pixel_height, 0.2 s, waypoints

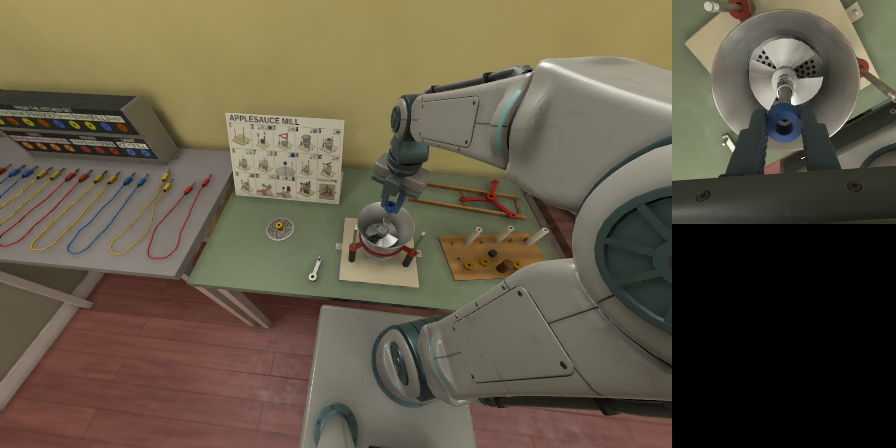R 137 423 365, 0 100 1, 81 0 -58, 25. Base. Camera 651, 0 81 59, 100 0 0

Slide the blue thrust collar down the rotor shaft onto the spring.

R388210204500500500491 B500500500
